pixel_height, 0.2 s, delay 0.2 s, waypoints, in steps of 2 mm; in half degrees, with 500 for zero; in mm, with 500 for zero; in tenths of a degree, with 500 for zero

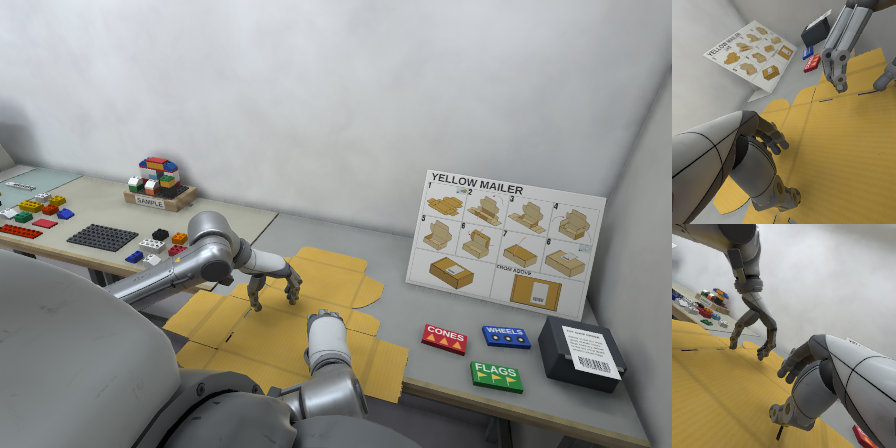R -9 582 530, -11 83 55, 2 -55 84, 40, tips 14 23 134, 25 79 135, 6 79 136, -11 79 131. L -104 601 667, 4 100 5, -90 6 -42, 59, tips 12 -13 134, 25 -88 135, 6 -89 135, -11 -89 131. Base. Camera 1437, 3 50 86, 100 -6 0

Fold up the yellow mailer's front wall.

R278379425510497504501t500500500i500500500m500499500r500500500 L276319413494527506501t500501500i500500500m500500500r500500500 B500500500
